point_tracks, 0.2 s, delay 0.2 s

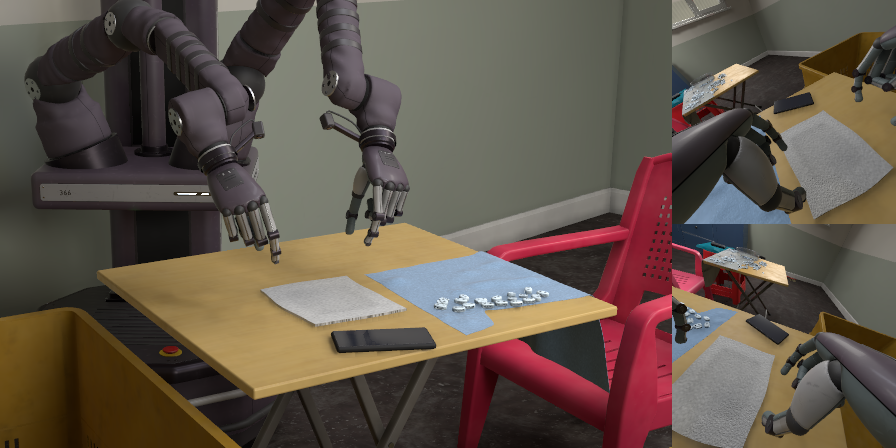R -113 41 1820, 27 89 38, 41 25 -88, 37, tips 15 5 140, 15 78 140, 7 35 80, -9 32 70, -22 32 63. L 41 14 1917, -27 95 14, -40 -24 88, 36, tips 15 -5 140, 15 -78 140, 6 -35 80, -9 -32 70, -22 -32 63. Camera 613, 1 -97 -26
0: (243.4, 181.9, 1.775)
1: (259.2, 243.8, 1.845)
2: (271.6, 253.1, 1.795)
3: (0.015, 0.005, 0.140)
4: (0.015, 0.078, 0.140)
5: (0.007, 0.035, 0.080)
6: (-0.009, 0.032, 0.070)
7: (-0.022, 0.032, 0.063)
10: (378.1, 164.1, 1.900)
11: (351.9, 227.4, 1.941)
12: (365.8, 235.6, 1.892)
13: (0.015, -0.005, 0.140)
14: (0.015, -0.078, 0.140)
15: (0.006, -0.035, 0.080)
16: (-0.009, -0.032, 0.070)
17: (-0.022, -0.032, 0.063)

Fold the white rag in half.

0: (270.1, 205.8, 1.779)
1: (286.8, 265.6, 1.850)
2: (301.1, 274.8, 1.803)
3: (0.015, 0.006, 0.140)
4: (0.015, 0.077, 0.140)
6: (-0.009, 0.032, 0.071)
10: (381.5, 193.1, 1.869)
11: (352.5, 256.9, 1.905)
12: (368.2, 265.6, 1.858)
13: (0.015, -0.006, 0.140)
14: (0.015, -0.077, 0.140)
16: (-0.009, -0.032, 0.071)
